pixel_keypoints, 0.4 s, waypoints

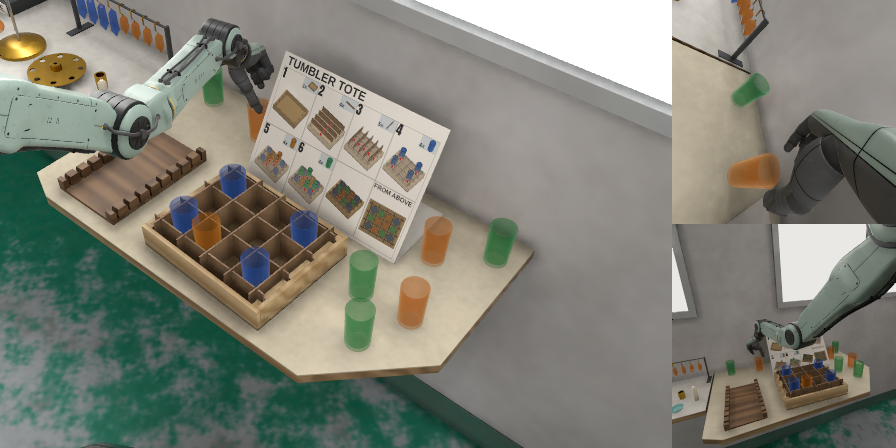R -180 -302 1727, 31 65 69, -2 -72 69, 47, tips 20 11 149, 19 101 150, 8 53 90, -13 48 80. Base. Camera 1160, 3 -70 -72

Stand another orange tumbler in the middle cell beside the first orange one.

R402261511421333513422312508t500508500i501491500m500500500r500500499 B500500500
